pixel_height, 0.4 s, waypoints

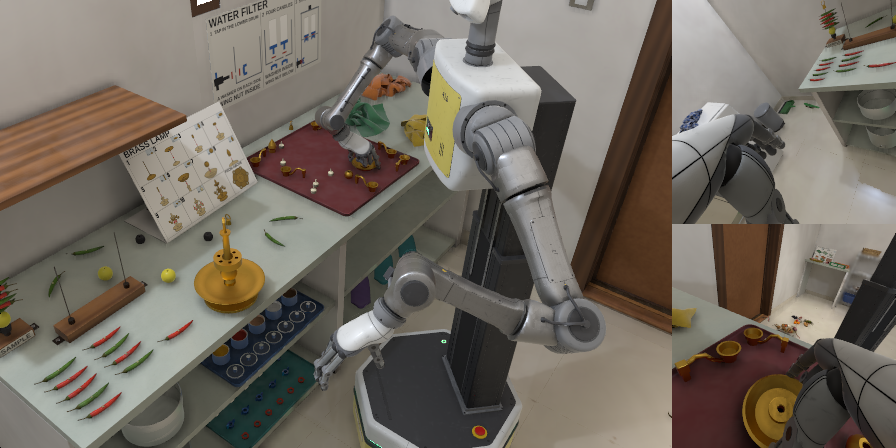R 134 1167 1941, 18 93 33, 87 1 -50, 62, tips 10 -2 134, 16 105 136, 7 47 75, -11 43 66. L 53 965 820, 0 100 0, 95 0 32, 104, tips 9 10 133, 25 -112 135, 7 -113 135, -11 -113 131. Base. Camera 1189, 1 60 80, 100 -2 0

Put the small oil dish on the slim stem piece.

R364158035500500500485t499509501i500491502m500500495r500501495 L349366224500500500500 B500500500
